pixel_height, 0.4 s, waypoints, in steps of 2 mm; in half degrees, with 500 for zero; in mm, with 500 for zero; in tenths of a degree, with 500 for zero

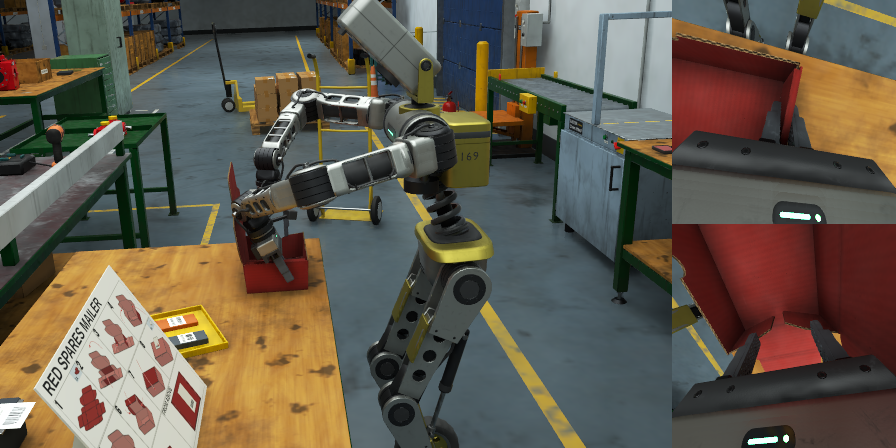R -202 627 1873, -1 100 -1, -99 -1 -10, 71. L -144 673 1664, 43 90 4, 9 1 -100, 11. Base. Camera 1514, -1 31 95, 100 3 0

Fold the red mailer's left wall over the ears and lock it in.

R271235438501501498501 L289285407500501500496 B500500500
